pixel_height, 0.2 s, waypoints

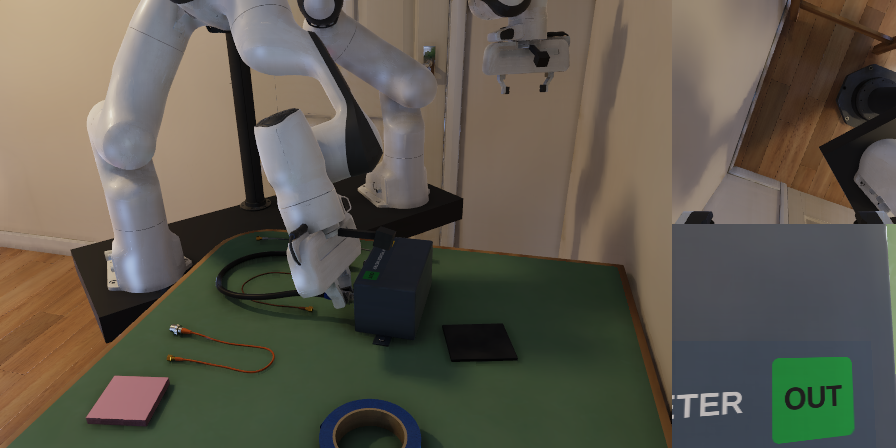R -10 451 702, 30 91 -28, -31 -19 -93, 19. L 444 289 1338, 1 99 -16, -100 0 -5, 80. Camera 495, -2 43 90, 100 4 0

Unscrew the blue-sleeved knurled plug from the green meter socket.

R342294043467499511510 L524087206500500500500
